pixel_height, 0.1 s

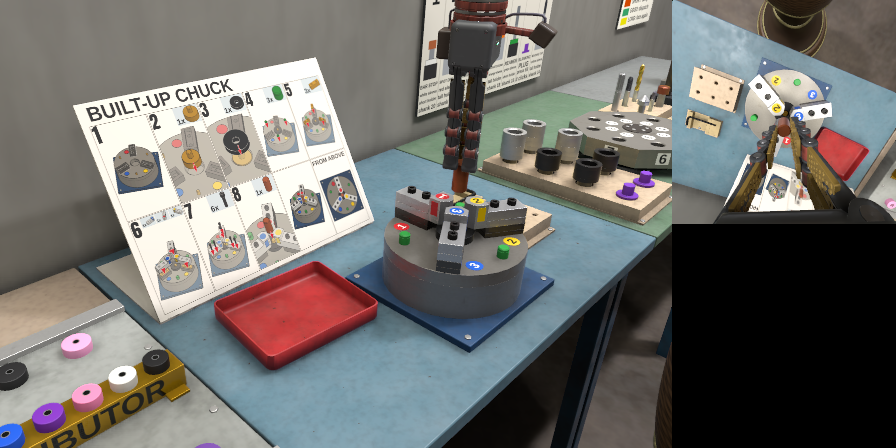R 179 291 759, 0 100 0, -38 0 -93, 20. Camera 507, 0 47 88, 100 -1 0

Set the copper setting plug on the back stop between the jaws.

R461158208499500500490
